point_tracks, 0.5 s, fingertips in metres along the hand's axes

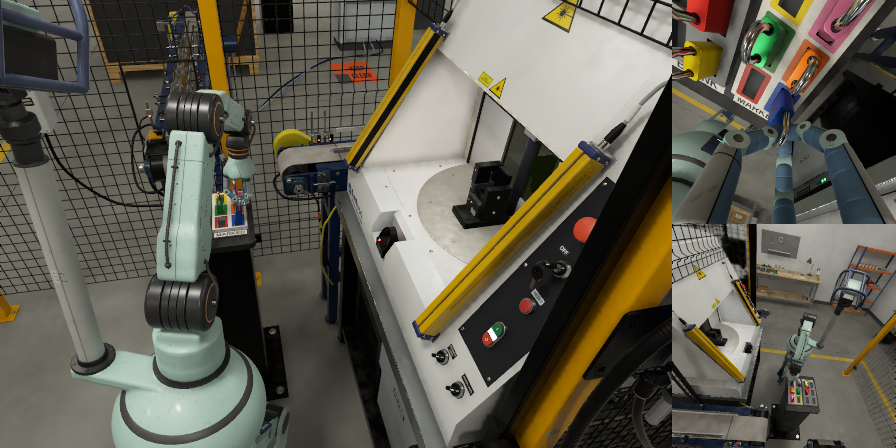R -292 -69 1379, -6 87 49, 97 -7 24, 0, tips 0 -7 145, 6 4 143, -6 3 143. Base. Camera 929, 2 -77 -64
0: (238.5, 164.3, 1.321)
1: (236.9, 200.9, 1.377)
2: (243.5, 200.5, 1.382)
3 thumb: (0.000, -0.007, 0.145)
4 index: (0.006, 0.004, 0.143)
5 middle: (-0.006, 0.003, 0.143)
base: (0.000, 0.000, 0.000)

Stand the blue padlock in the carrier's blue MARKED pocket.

0: (231.6, 167.7, 1.313)
1: (236.6, 202.7, 1.381)
2: (243.1, 201.5, 1.383)
3 thumb: (0.000, 0.001, 0.141)
4 index: (-0.001, -0.001, 0.138)
5 middle: (0.001, -0.001, 0.138)
